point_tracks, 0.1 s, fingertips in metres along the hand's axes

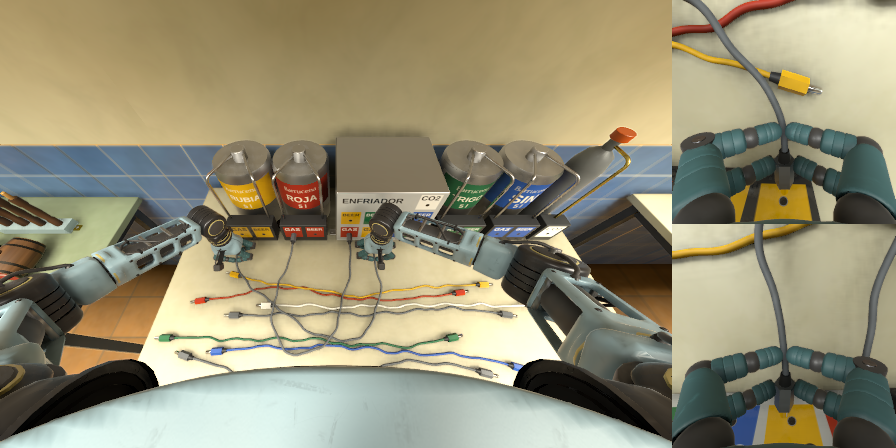R 126 107 750, 0 53 85, -100 -2 1, 2, tips 19 -8 109, 19 10 109, -19 16 108, -19 -15 108. L -325 111 750, 0 53 85, -100 2 -2, 2, tips 19 8 109, 19 -10 108, -19 -15 108, -19 16 108. Base. Head 0 56. Camera 716, 0 -56 -83
0: (378.5, 238.0, 0.648)
1: (375.9, 254.9, 0.750)
2: (369.4, 254.8, 0.750)
3 thumb: (0.019, -0.008, 0.109)
4 index: (0.019, 0.010, 0.109)
5 middle: (-0.019, 0.016, 0.108)
6 ring: (-0.019, -0.015, 0.108)
10: (222.9, 239.4, 0.648)
11: (234.9, 256.1, 0.750)
12: (241.3, 255.9, 0.751)
13 thumb: (0.019, 0.008, 0.109)
14 index: (0.019, -0.010, 0.108)
15 middle: (-0.019, -0.015, 0.108)
16 ring: (-0.019, 0.016, 0.108)
base: (0.000, 0.000, 0.000)
head: (0.000, 0.977)

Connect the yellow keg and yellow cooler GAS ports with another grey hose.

0: (375.9, 238.8, 0.653)
1: (373.3, 255.3, 0.755)
2: (367.4, 255.2, 0.755)
3 thumb: (0.019, -0.002, 0.105)
4 index: (0.019, 0.000, 0.103)
5 middle: (-0.019, 0.007, 0.102)
6 ring: (-0.019, -0.007, 0.103)
10: (222.2, 239.8, 0.654)
11: (234.5, 256.1, 0.756)
12: (240.5, 256.1, 0.756)
13 thumb: (0.019, 0.002, 0.104)
14 index: (0.019, 0.000, 0.102)
15 middle: (-0.019, -0.006, 0.103)
16 ring: (-0.019, 0.006, 0.103)
